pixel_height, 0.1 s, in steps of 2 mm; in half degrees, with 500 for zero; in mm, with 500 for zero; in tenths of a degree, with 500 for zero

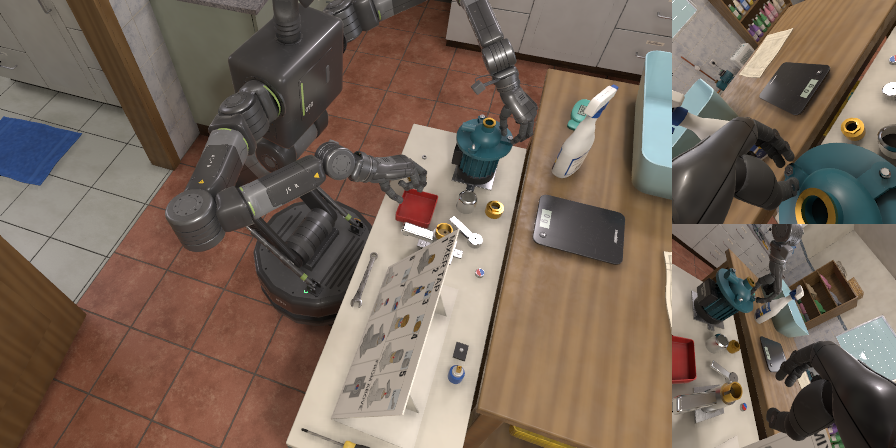R 130 912 717, 43 88 -18, 83 -31 47, 35, tips 15 22 124, 23 72 126, 6 72 125, -10 40 66, -21 39 59. L 439 1000 975, 0 100 1, -69 0 73, 19, tips 15 -29 125, 24 -64 125, 7 -64 125, -10 -41 65, -22 -39 59. Base. Camera 1976, -3 82 57, 100 4 0

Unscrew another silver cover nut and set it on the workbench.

R407191532500500500501t500499500m500500500r499500500l500499500 L510134488499541500501t500501500i500501500m500500500r500501501l500500500 B500500500
